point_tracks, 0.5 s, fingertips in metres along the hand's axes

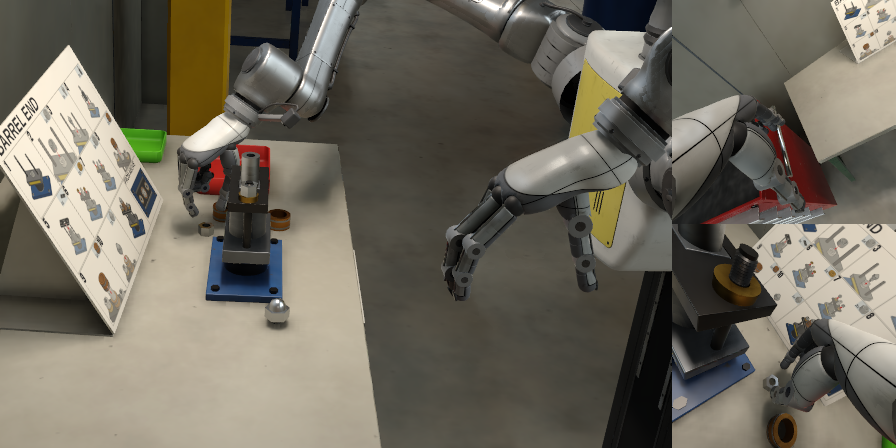R -205 -29 1603, -8 89 45, -86 17 -49, 17, tips 15 27 134, 16 74 135, 7 47 80, -11 43 71. L 168 46 911, -8 89 44, 99 1 15, 104, tips 9 10 133, 25 -112 135, 7 -113 135, -11 -113 131. Base. Camera 750, 8 -89 -44
0: (208.3, 134.8, 1.549)
1: (217.3, 202.9, 1.612)
2: (195.9, 206.7, 1.594)
3 thumb: (0.015, 0.027, 0.134)
4 index: (0.016, 0.074, 0.135)
5 middle: (0.007, 0.047, 0.080)
6 ring: (-0.011, 0.043, 0.071)
10: (543.1, 151.0, 0.858)
11: (585.3, 273.5, 0.921)
12: (454.4, 273.3, 0.902)
13 thumb: (0.009, 0.010, 0.133)
14 index: (0.025, -0.112, 0.135)
15 middle: (0.007, -0.113, 0.135)
16 ring: (-0.011, -0.113, 0.131)
base: (0.000, 0.000, 0.000)

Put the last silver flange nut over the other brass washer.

0: (207.0, 152.8, 1.562)
1: (215.2, 220.0, 1.624)
2: (194.2, 223.3, 1.608)
3 thumb: (0.015, 0.029, 0.134)
4 index: (0.016, 0.072, 0.135)
5 middle: (0.006, 0.047, 0.080)
6 ring: (-0.011, 0.044, 0.071)
10: (542.6, 151.2, 0.858)
11: (585.0, 273.6, 0.921)
12: (454.0, 273.5, 0.902)
